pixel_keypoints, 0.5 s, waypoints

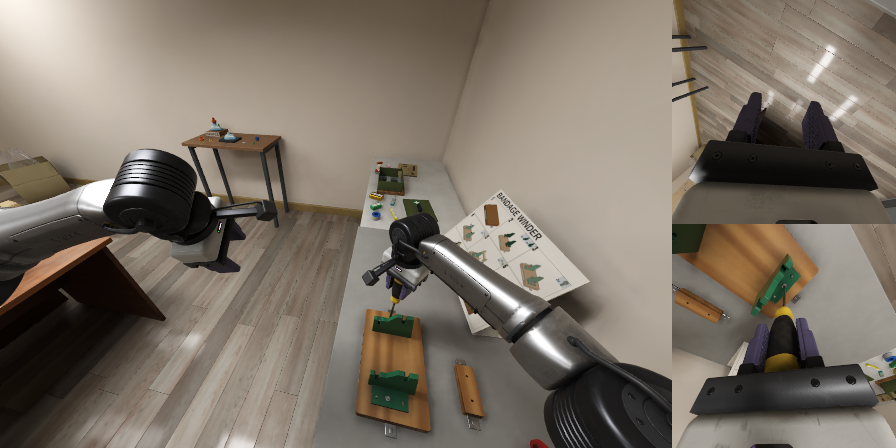R 157 157 557, 0 80 60, -65 -46 61, 31. L -192 49 407, 8 49 87, 4 87 -49, 52. Base. Head 29 37. Camera 653, 0 -80 -60

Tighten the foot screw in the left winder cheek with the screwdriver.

R570543508564599523559590493 L351488501 B500500500
